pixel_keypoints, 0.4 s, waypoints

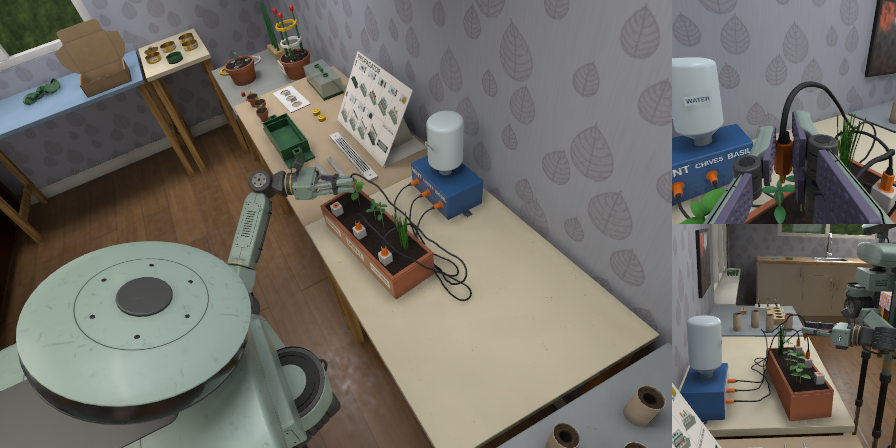R 33 -115 1154, 98 -1 -19, -12 74 -67, 12. Base. Camera 1001, -20 -68 -71

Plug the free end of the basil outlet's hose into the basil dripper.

R452447570491443566490449574 B500500500
